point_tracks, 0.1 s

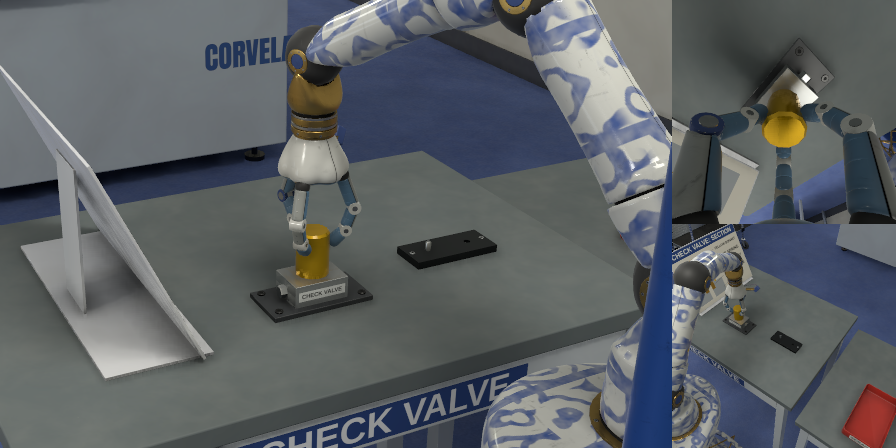R -31 17 1500, -2 90 43, 65 34 -68, 39, tips 0 -27 146, 24 14 146, -24 13 146. Base. Camera 738, 3 -91 -42
0: (312.7, 152.6, 1.449)
1: (297.8, 228.6, 1.520)
2: (325.6, 243.7, 1.479)
3: (0.000, -0.027, 0.146)
4: (0.024, 0.014, 0.146)
5: (-0.024, 0.013, 0.146)
base: (0.000, 0.000, 0.000)

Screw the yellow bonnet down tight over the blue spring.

0: (312.4, 152.0, 1.448)
1: (305.3, 229.1, 1.517)
2: (317.6, 242.2, 1.481)
3: (0.000, -0.005, 0.135)
4: (-0.005, -0.003, 0.128)
5: (0.005, -0.003, 0.129)
